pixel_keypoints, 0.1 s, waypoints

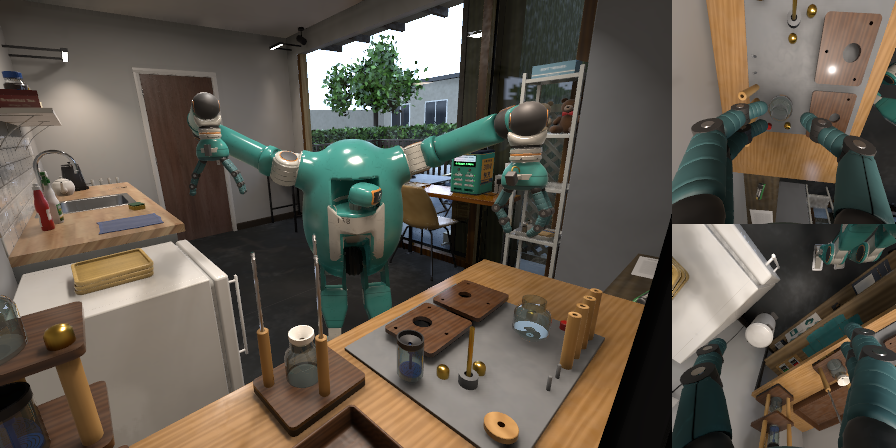R -351 -102 966, 4 96 28, 100 -5 2, 126, tips 0 -75 146, 12 74 147, -12 74 147. L 414 9 729, 4 98 20, -64 -13 76, 36, tips 0 27 146, 12 -26 147, -12 -26 147. Base. Camera 1315, -5 -96 -28

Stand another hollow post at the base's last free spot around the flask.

R376386499 L715465486692542478724551475t500500500i500500500m500500500 B499500500
